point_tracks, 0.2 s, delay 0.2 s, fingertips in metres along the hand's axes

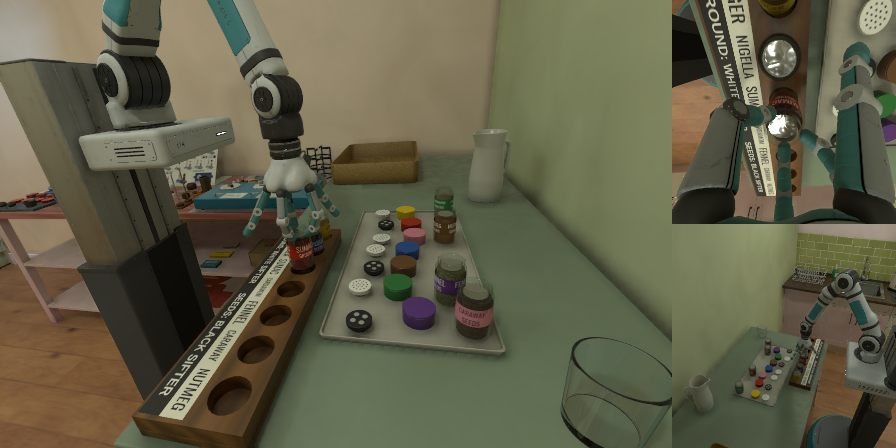R -80 8 637, 9 91 40, 36 34 -87, 41, tips 0 -28 146, 97 -32 142, 16 23 146, -17 24 146, -98 -32 141. Base. Camera 390, -9 -91 -40
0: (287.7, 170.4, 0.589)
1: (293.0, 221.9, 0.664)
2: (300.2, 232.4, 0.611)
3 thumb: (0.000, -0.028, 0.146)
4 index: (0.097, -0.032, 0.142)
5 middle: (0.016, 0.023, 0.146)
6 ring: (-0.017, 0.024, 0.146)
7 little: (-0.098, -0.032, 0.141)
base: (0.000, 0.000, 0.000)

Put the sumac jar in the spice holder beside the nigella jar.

0: (289.4, 182.5, 0.599)
1: (295.1, 233.1, 0.668)
2: (300.7, 241.7, 0.627)
3 thumb: (0.000, -0.013, 0.138)
4 index: (0.100, -0.032, 0.141)
5 middle: (0.009, 0.012, 0.140)
6 ring: (-0.008, 0.010, 0.139)
7 little: (-0.100, -0.032, 0.140)
